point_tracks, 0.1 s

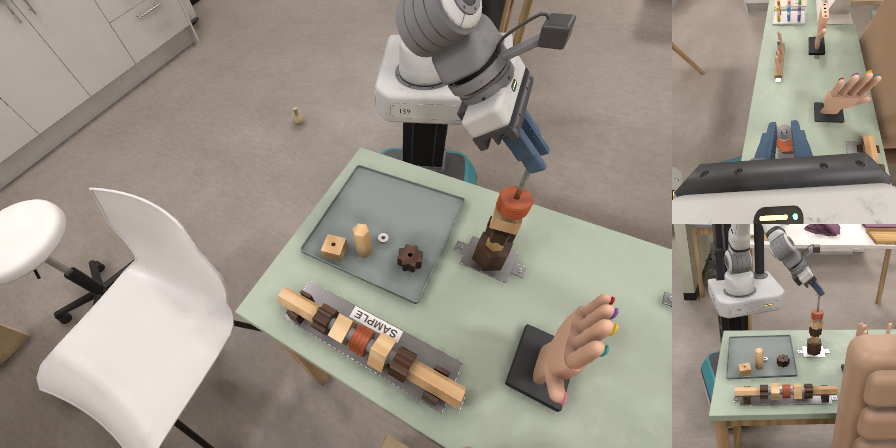R 263 -90 470, 69 60 40, -42 78 -47, 20. Camera 656, -14 -56 -82
0: (487.4, 85.3, 0.422)
1: (537.3, 144.2, 0.479)
2: (532.6, 165.0, 0.460)

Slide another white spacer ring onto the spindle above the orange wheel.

0: (476.0, 101.2, 0.444)
1: (528.9, 158.8, 0.491)
2: (526.5, 169.2, 0.482)
